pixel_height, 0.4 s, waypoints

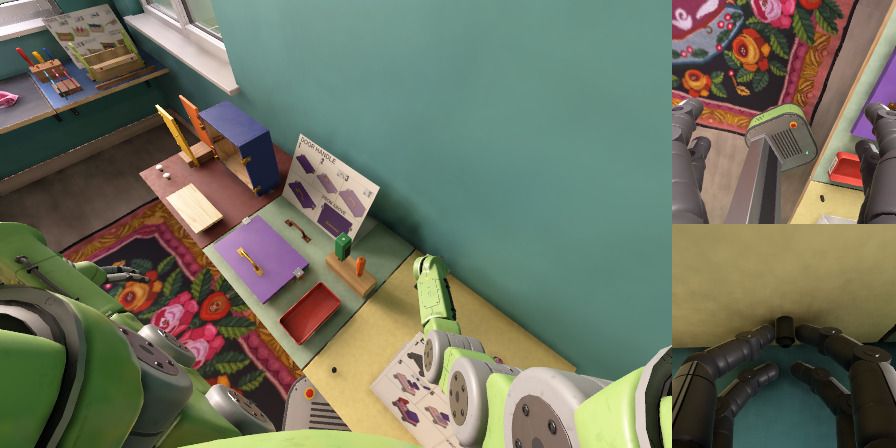R 379 929 437, 41 81 42, -71 0 70, 15, tips 18 -14 147, 18 17 146, -18 13 146, -18 -13 146. L -531 628 206, 0 100 0, 51 0 86, 126, tips 18 74 147, 18 -74 147, -18 -74 147, -18 74 147. Base. Camera 955, 0 82 57, 100 0 0

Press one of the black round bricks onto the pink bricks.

R435266032500500500485t500513495i500483493m500485493r500514493 L112301328 B500500500
